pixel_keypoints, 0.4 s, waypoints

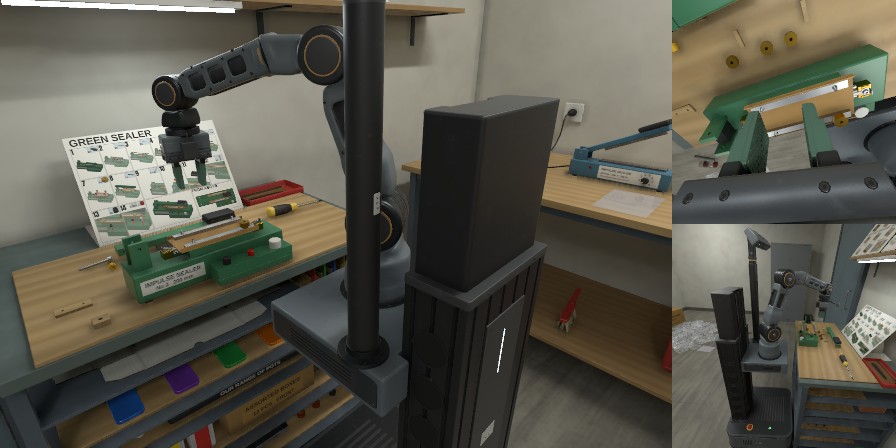R -323 -97 920, 3 92 38, 86 -22 47, 36. Base. Camera 467, -2 -92 -39

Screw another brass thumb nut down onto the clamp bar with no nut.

R339395536341480519355465550 B500500500
